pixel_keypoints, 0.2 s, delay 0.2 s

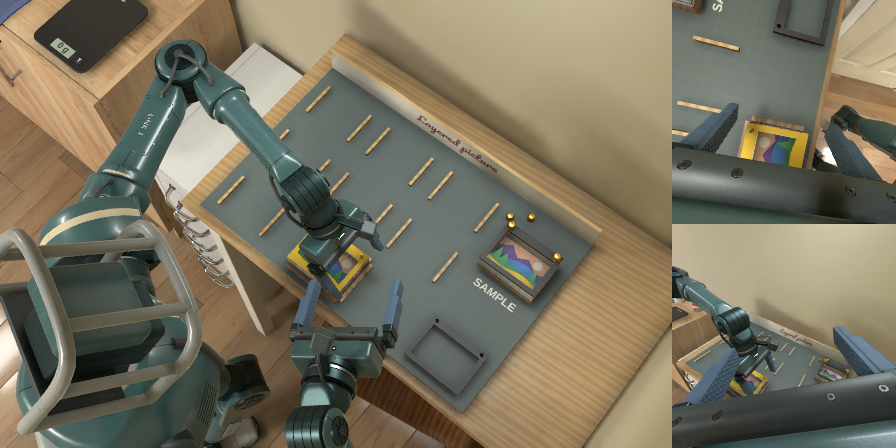R 25 89 1150, 23 -77 60, 91 -4 -41, 110. L 34 76 1467, 39 61 69, -64 72 -27, 102. Base. Camera 2379, -5 -40 -92

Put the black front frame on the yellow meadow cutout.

R497713500 L536554480539657480584576480 B500500500
